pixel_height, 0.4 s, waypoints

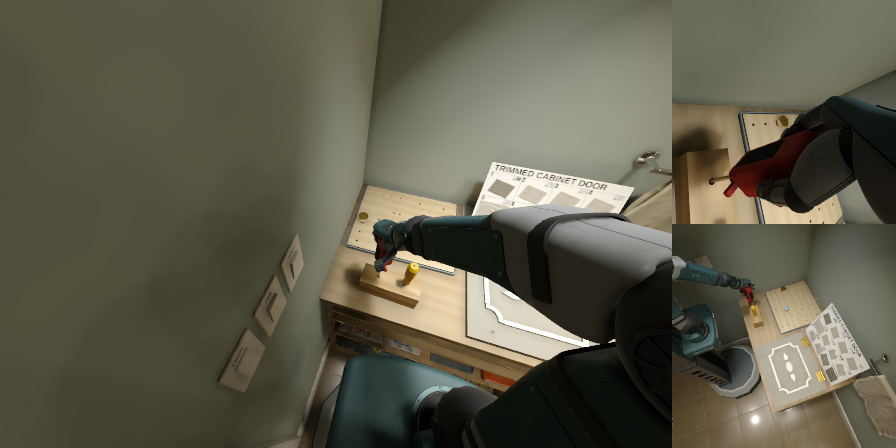R 136 584 379, 16 99 3, -35 3 93, 35, tips 16 22 124, 21 73 125, 4 71 125. Base. Camera 816, 0 78 62, 100 0 0

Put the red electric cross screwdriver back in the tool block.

R382256191501500499484t502540484i500474491m501482493 B500500501
